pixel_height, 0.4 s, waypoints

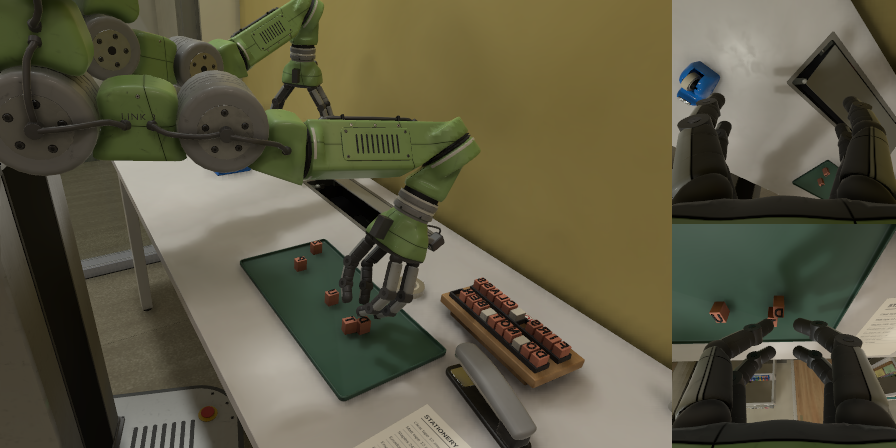R 68 436 559, -38 89 -25, 53 -1 -85, 21, tips 19 -19 146, 18 18 147, -18 18 146, -18 -18 147. L -67 342 1149, 0 100 0, 95 0 -31, 126, tips 18 74 147, 18 -74 147, -18 -74 147, -18 74 147. Base. Camera 504, 3 48 88, 100 -6 0

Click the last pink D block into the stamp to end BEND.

R357304060500506501499t500500500i500500500m500500500r500500500 L300121162500500500500
